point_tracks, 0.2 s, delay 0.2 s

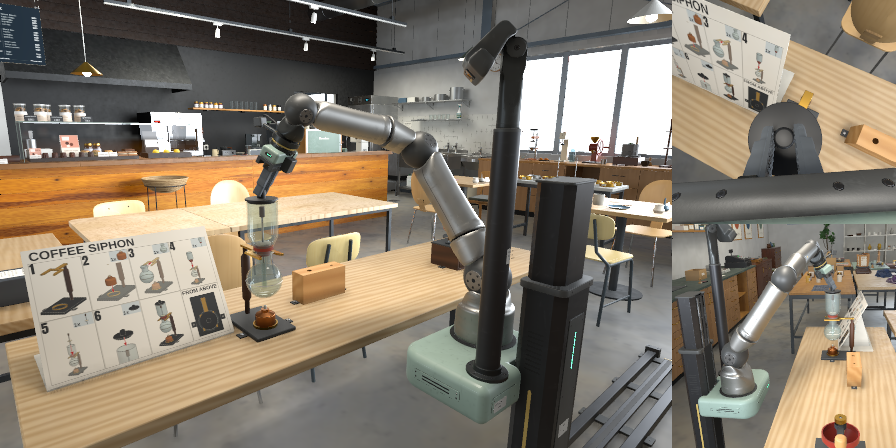R -188 -86 1104, -47 81 35, 34 -20 92, 20. Base. Camera 525, 1 -98 -21
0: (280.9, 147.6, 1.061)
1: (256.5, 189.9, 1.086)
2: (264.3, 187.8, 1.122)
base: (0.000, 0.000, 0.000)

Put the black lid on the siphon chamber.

0: (280.8, 149.9, 1.063)
1: (257.5, 191.7, 1.092)
2: (263.3, 190.1, 1.119)
